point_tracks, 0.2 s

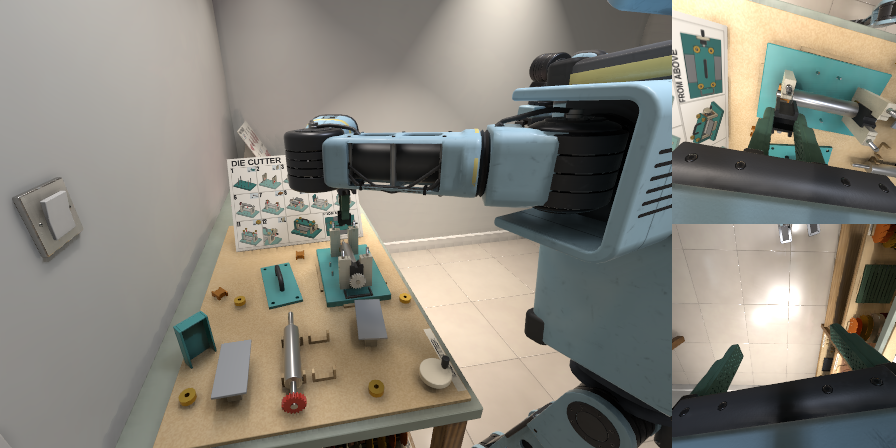R 549 -208 885, 3 90 44, -92 20 -34, 110. L 24 -32 880, 3 90 44, 15 43 -89, 25. Base. Camera 1359, -3 -90 -43
0: (540.3, 104.2, 0.833)
1: (545.4, 146.9, 0.907)
2: (512.8, 152.2, 0.863)
10: (342.6, 170.0, 0.827)
11: (344.8, 214.9, 0.860)
12: (342.0, 208.5, 0.900)
base: (0.000, 0.000, 0.000)

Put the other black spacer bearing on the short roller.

0: (540.2, 104.3, 0.833)
1: (545.3, 147.0, 0.908)
2: (512.7, 152.3, 0.863)
10: (342.1, 172.3, 0.830)
11: (344.0, 216.0, 0.868)
12: (342.0, 211.4, 0.896)
